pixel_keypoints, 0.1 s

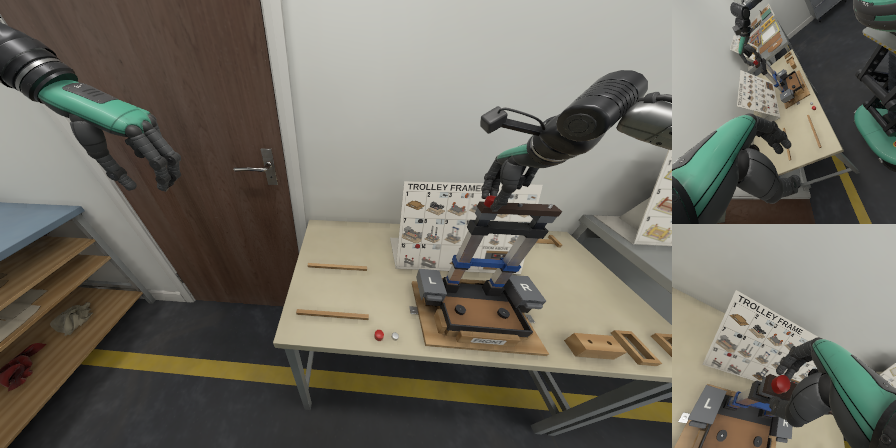R 331 -52 472, -1 79 62, 29 -59 75, 31, tips 14 24 124, 23 70 125, 7 70 125, -10 41 63, -22 40 57. L -299 -68 353, 1 78 62, -100 6 -6, 38, tips 15 -20 125, 24 -73 125, 7 -74 126, -10 -40 66, -21 -39 60. Base. Head 5 35. Camera 1375, -1 -78 -62

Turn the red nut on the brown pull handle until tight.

R685376499666473491647452505t501500500i500500500m500500500r500500501l500500502 L260305499t500501500r500500499l500500500 B500500500
